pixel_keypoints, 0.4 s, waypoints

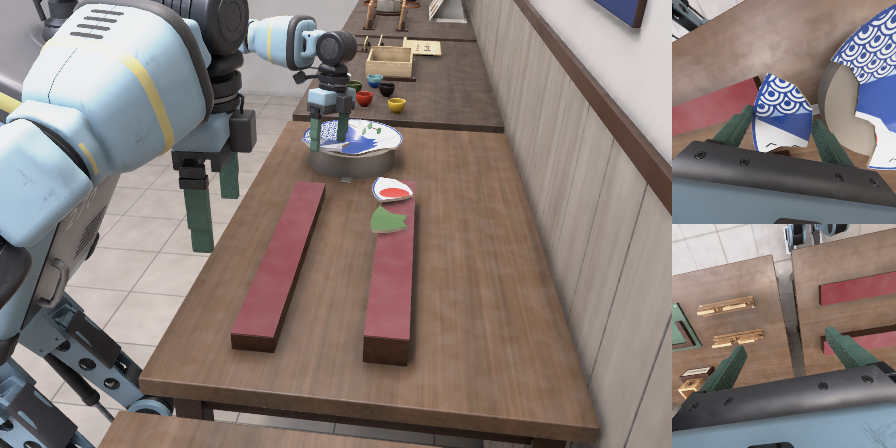R -129 -13 666, -1 87 49, 7 -49 87, 110. L -18 -184 1384, -9 92 39, 63 -25 74, 81. Base. Camera 625, 2 -87 -49

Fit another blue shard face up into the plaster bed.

R372323500 L503297549507369545489378547 B499500500
